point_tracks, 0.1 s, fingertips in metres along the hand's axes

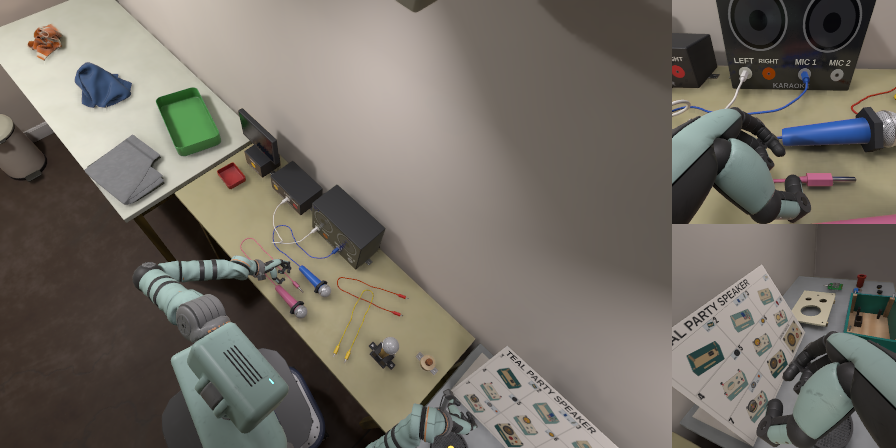R 351 505 1083, 38 -18 91, 69 71 -15, 13, tips 14 21 90, 14 58 92, 5 36 63. L -186 201 1494, 56 68 48, -45 73 -52, 13, tips 14 -21 91, 14 -58 92, 5 -36 62. Base. Camera 1464, 6 -48 -88
0: (458.1, 435.5, 0.975)
1: (457.7, 401.5, 1.086)
2: (466.7, 410.9, 1.081)
3 thumb: (0.014, 0.021, 0.090)
4 index: (0.014, 0.058, 0.092)
5 middle: (0.005, 0.036, 0.063)
10: (265.9, 255.7, 1.436)
11: (283.9, 279.4, 1.485)
12: (288.4, 272.4, 1.502)
13 thumb: (0.014, -0.021, 0.091)
14 index: (0.014, -0.058, 0.092)
15 middle: (0.005, -0.036, 0.062)
base: (0.000, 0.000, 0.000)

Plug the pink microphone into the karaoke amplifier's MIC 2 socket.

0: (458.2, 435.4, 0.975)
1: (457.7, 401.3, 1.086)
2: (466.8, 410.8, 1.081)
3 thumb: (0.013, 0.021, 0.090)
5 middle: (0.005, 0.036, 0.062)
10: (267.8, 256.7, 1.447)
11: (284.6, 281.1, 1.493)
12: (289.6, 274.3, 1.510)
14 index: (0.014, -0.059, 0.092)
15 middle: (0.005, -0.037, 0.062)
